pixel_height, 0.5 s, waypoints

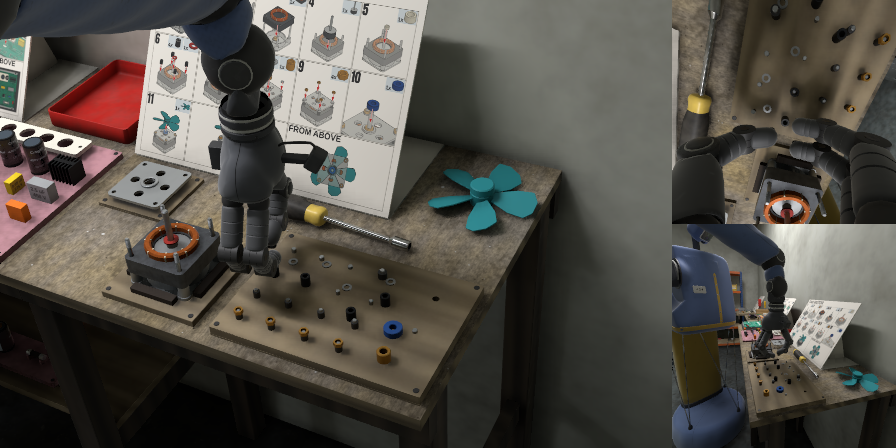R -139 732 887, -1 100 -1, -26 -1 -97, 15, tips 0 -20 159, 15 18 160, -15 18 160. Camera 766, -5 62 79, 100 7 0

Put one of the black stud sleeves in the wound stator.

R267265014500500500499t500500500i500500500
